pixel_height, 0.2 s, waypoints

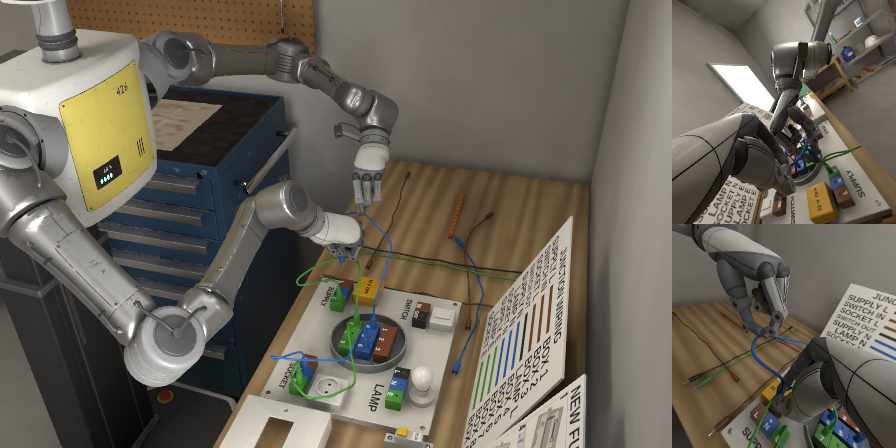R -10 833 1133, -2 93 36, 100 -1 6, 0, tips 17 38 134, 17 59 135, 7 48 68, -11 47 60. L 33 778 1196, -4 94 -34, 13 34 93, 0, tips 19 -46 123, 19 -58 124, 7 -49 68, -11 -47 60. Base. Camera 966, -2 56 83, 100 3 0

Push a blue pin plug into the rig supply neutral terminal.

R343264100500503498500t505538481i508463478m500500500r500500500 L362225154501500500500t502483492i503514492m500501500r500501500 B500500500
